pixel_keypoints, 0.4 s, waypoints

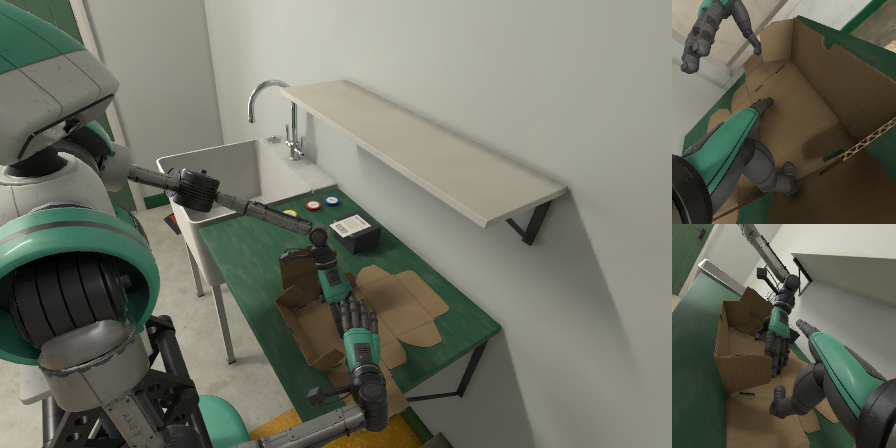R 31 284 877, -8 32 94, -4 -95 32, 96, tips 15 16 107, 27 146 95, 4 154 102, -18 145 98, -39 124 84. L -20 240 1041, -8 74 66, -48 -61 63, 96, tips 16 -15 107, 27 -142 99, 5 -158 97, -18 -144 99, -38 -123 85. Base. Camera 807, 5 -80 -59

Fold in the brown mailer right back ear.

R557666540552727503549658532t500500500i500499501m499499500r500500500 L495594509481609509500658513t499499500i499506506m500503505r500505505l500500500 B500500500
